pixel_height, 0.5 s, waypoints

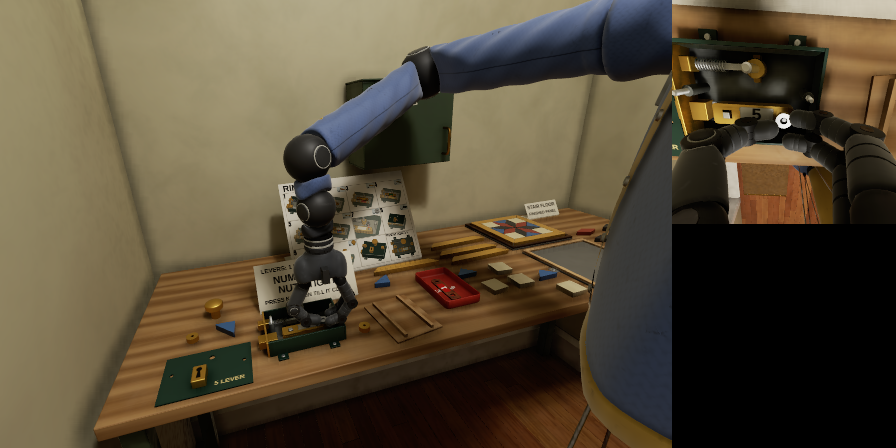R -48 448 618, 0 100 1, 96 0 28, 8, tips 0 -18 159, 15 15 161, -15 9 159. Base. Camera 484, -2 34 94, 100 5 0

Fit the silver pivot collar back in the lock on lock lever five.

R323320037500500500507t500496500i500504500m500504500 B500500500
